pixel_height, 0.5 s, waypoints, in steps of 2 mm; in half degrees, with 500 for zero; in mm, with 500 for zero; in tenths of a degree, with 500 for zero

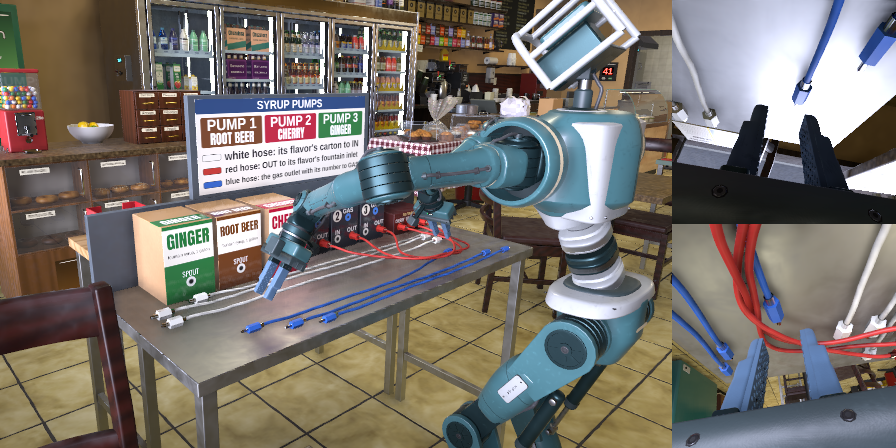R 326 451 1527, 36 82 45, -78 -1 63, 28. L -145 451 1060, -45 82 -35, 64 2 -77, 28. Base. Camera 1326, 0 27 96, 100 -2 0

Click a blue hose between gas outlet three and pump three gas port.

R441237431499504500500 L263298431500496500500 B500500500
